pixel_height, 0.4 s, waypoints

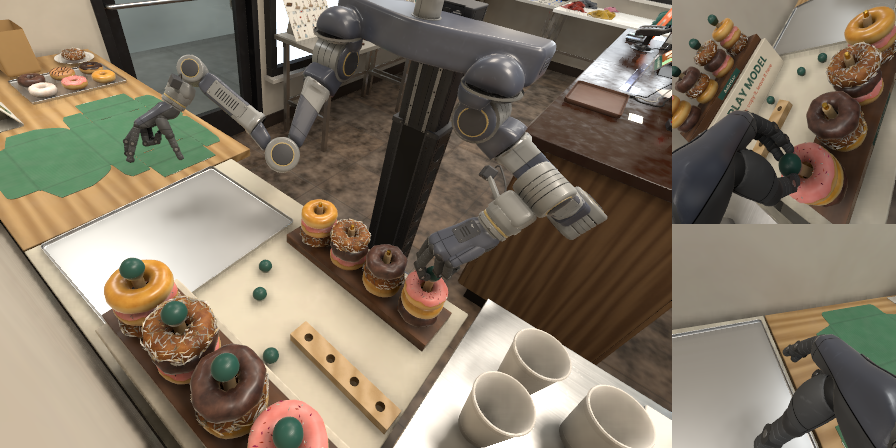R -415 538 780, 11 87 -49, -98 0 -20, 96, tips 15 -12 123, 24 106 124, 7 107 126, -10 41 66, -22 39 59. L 243 519 440, 0 100 0, 99 0 17, 24, tips 15 -28 125, 24 -67 126, 6 -67 125, -10 -43 56, -22 -42 51. Base. Camera 689, 6 68 73, 100 -9 0

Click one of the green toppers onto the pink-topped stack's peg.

R155155151t500500500i500500500m500500500r500500499l500500500 L433274158500500500485t501488497i499506499m500506498r499500500l501500500 B500500500
